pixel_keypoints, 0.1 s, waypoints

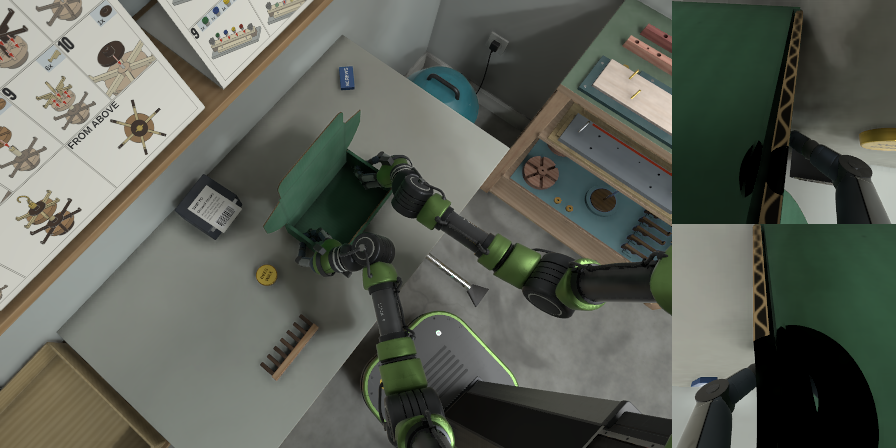R 71 -146 1217, -62 -13 78, -55 78 -30, 3, tips 0 -14 143, 12 7 143, -12 6 146. L -75 45 1164, -49 -29 82, -66 74 -14, 3, tips 0 11 141, 12 -9 144, -12 -8 146. Base. Camera 1159, -1 -28 -96

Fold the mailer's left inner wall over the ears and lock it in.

R551419501521413500518420502t500518492i500488493m500477487 L486550501462528502466522501t500481491i500514493m500521489 B500500500
